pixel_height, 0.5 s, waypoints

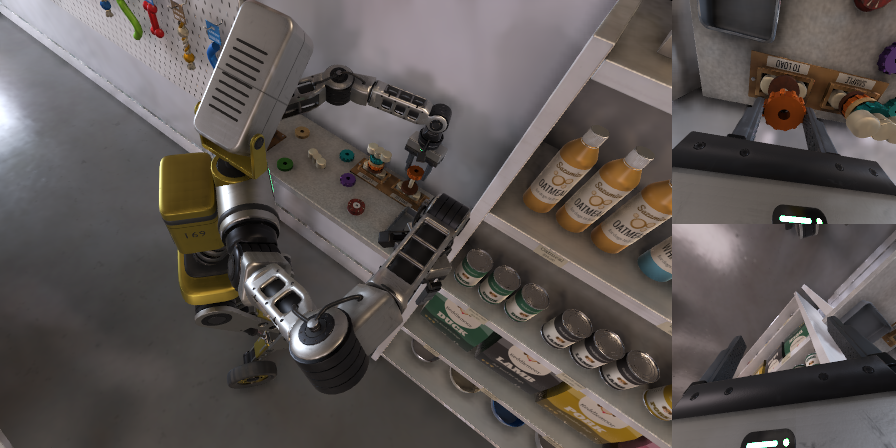R 232 665 352, 0 100 0, -25 0 97, 110. L 343 808 793, 0 100 0, -78 0 62, 52. Base. Camera 925, 9 81 57, 99 -11 0

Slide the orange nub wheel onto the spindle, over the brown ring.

R410273260 L412178082500500500490 B500500500
